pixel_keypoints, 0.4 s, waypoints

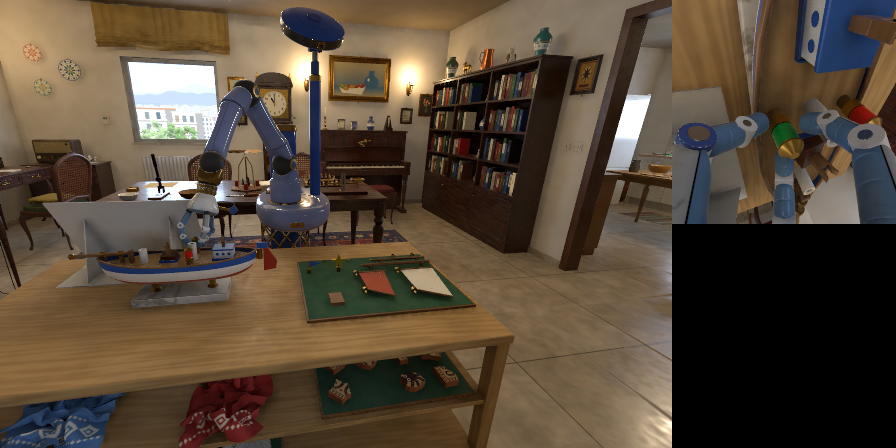R -427 54 955, -16 98 -8, -29 -12 -95, 32, tips 0 -24 146, 21 12 146, -21 12 146. Base. Camera 507, 2 -95 -31

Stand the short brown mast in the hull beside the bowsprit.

R376453507376511513362508505t500495500i504503500m496502500 B500500500
